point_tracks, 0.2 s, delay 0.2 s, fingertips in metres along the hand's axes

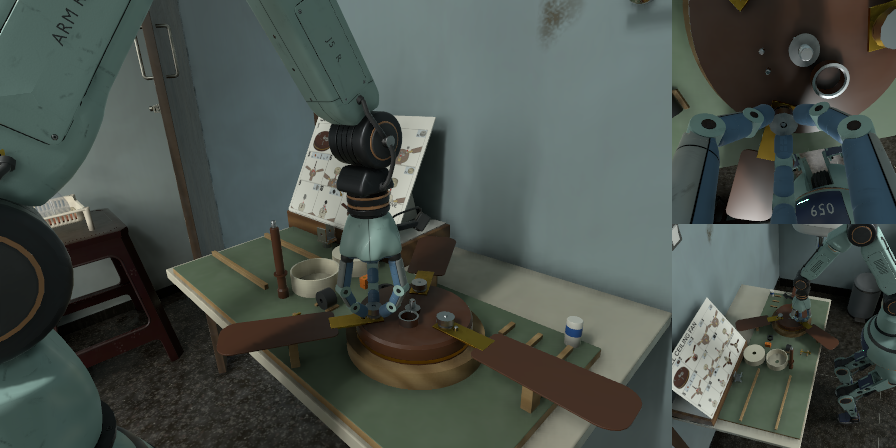R 58 123 637, 8 94 34, -9 35 -93, 21, tips 0 -18 146, 16 9 147, -16 9 146. Base. Camera 1198, -8 -93 -35
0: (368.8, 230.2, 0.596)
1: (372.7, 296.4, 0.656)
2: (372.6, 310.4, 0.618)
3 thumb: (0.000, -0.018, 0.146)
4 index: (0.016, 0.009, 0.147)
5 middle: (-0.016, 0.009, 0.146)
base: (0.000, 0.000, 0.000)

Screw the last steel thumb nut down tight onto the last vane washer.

0: (368.3, 229.4, 0.596)
1: (376.9, 298.8, 0.646)
2: (367.4, 306.4, 0.628)
3 thumb: (0.000, -0.011, 0.142)
4 index: (0.004, 0.004, 0.141)
5 middle: (-0.006, 0.002, 0.141)
